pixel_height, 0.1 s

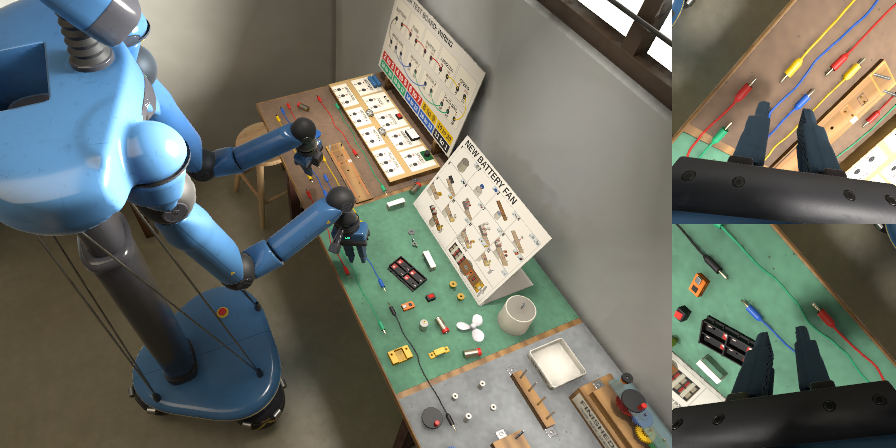R 67 1228 816, 23 96 -15, -94 26 22, 25. L -76 1230 1172, 7 96 26, 53 -25 81, 30. Base. Camera 1339, 0 80 61, 100 0 0

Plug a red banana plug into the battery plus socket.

R357257109500500500500 L311167109501500500500 B500499500
